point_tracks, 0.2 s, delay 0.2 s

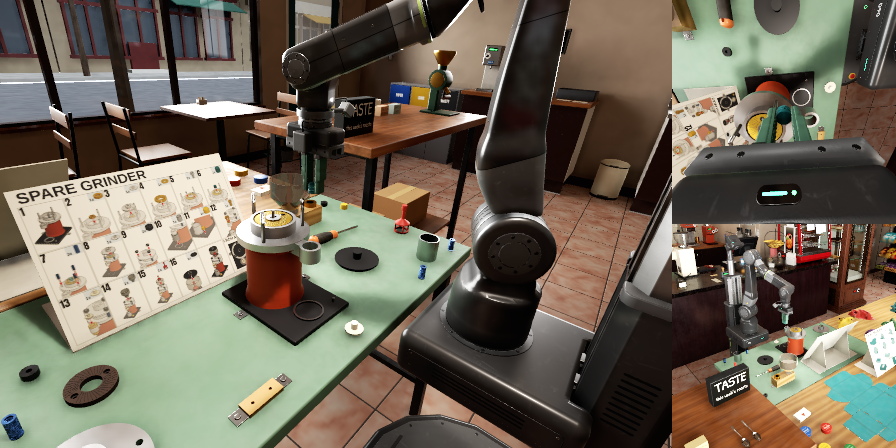R -46 -78 746, -5 90 43, 77 31 -55, 20. Base. Camera 515, 5 -90 -43
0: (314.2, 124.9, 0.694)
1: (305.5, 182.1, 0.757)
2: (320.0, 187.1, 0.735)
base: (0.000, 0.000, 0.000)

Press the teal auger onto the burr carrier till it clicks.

0: (272.3, 128.0, 0.677)
1: (270.0, 187.6, 0.734)
2: (277.0, 190.3, 0.723)
